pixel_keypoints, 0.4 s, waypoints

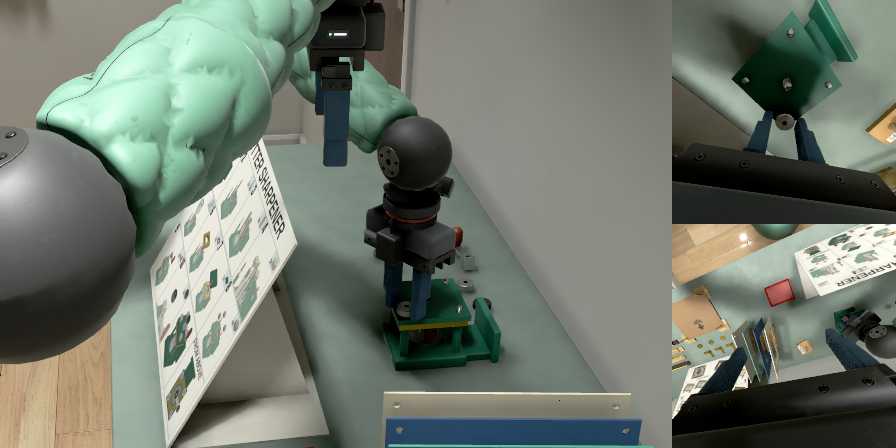R -5 -91 1036, -2 89 46, -7 -46 88, 110. L 88 100 1421, -2 88 47, 70 35 -62, 32. Camera 845, 2 -89 -46

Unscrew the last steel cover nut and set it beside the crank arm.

R497165500 L573492500566632495569601505
